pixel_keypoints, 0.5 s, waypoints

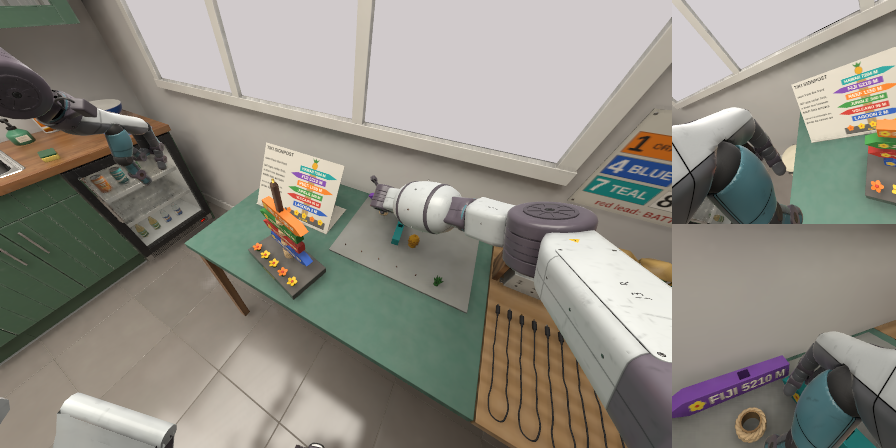R 249 -64 1015, -12 30 95, 97 -19 18, 34, tips 21 20 153, 21 96 155, 9 55 93. L -456 -134 557, 0 70 72, -4 72 -70, 26, tips 22 -26 153, 22 -90 155, 9 -54 92. Base. Head 12 46. Camera 750, 0 -70 -71

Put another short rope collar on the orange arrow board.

R559457529t500501501i501501500m500500499 L283345501312425505321413496t501500500i500501500m500501499 B500500500 E500500
